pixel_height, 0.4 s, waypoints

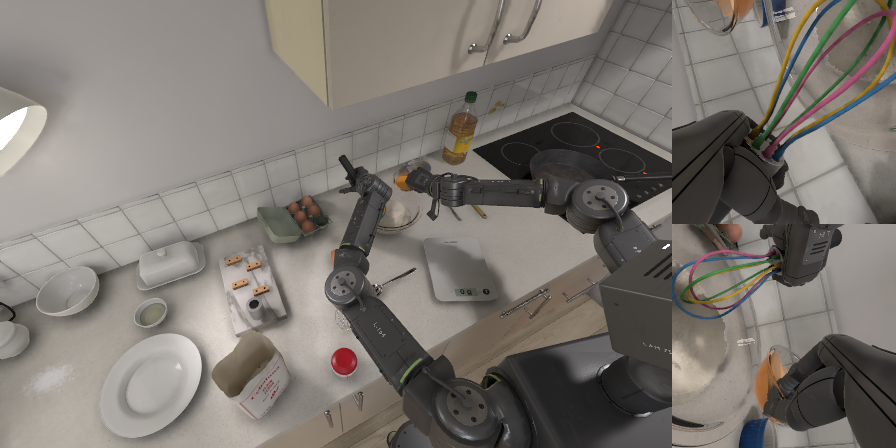R 223 713 772, 13 79 59, -79 -28 54, 0, tips 15 31 105, 17 43 106, 4 40 103, -10 41 102, -23 46 92. L 15 713 791, -72 54 43, -55 -7 -83, 9, tips 13 -2 105, 16 -25 71, 5 -23 66, -7 -20 65, -15 -30 83. Base. Camera 836, -3 75 66, 100 4 0

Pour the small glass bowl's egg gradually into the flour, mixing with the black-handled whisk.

R413187123514500486500t501524490i499485494m500498499r500499499l499499499 L348184123500500500499t499499500i500500498m500500498r500501497l501501499 B500500500
